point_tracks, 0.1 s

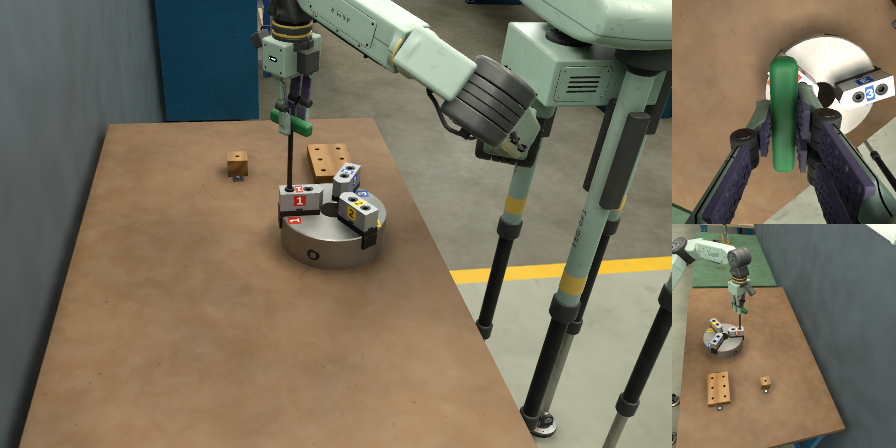R -77 -174 1107, -5 83 55, 66 -39 64, 17. Base. Camera 1544, 5 -83 -55
0: (290.9, 52.2, 1.040)
1: (282.2, 124.1, 1.095)
2: (297.5, 117.9, 1.119)
base: (0.000, 0.000, 0.000)

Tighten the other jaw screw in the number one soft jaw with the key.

0: (291.5, 52.1, 1.040)
1: (289.1, 123.3, 1.099)
2: (292.0, 118.5, 1.115)
